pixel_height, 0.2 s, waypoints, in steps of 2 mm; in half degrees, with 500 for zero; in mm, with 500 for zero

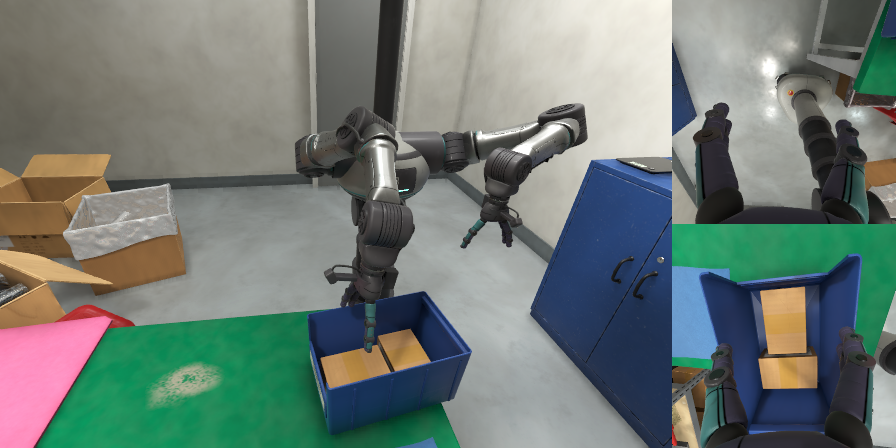R 38 385 370, -19 98 -11, -27 5 96, 83, tips 0 -50 96, 8 49 97, -8 49 97. L 329 371 586, 0 100 0, -99 0 -13, 83, tips 0 50 96, 8 -49 97, -8 -49 97. Camera 1322, 0 49 87, 100 -1 0

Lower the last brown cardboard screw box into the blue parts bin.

R353292487500500500500t500500500i500500500m500500500 L485242475
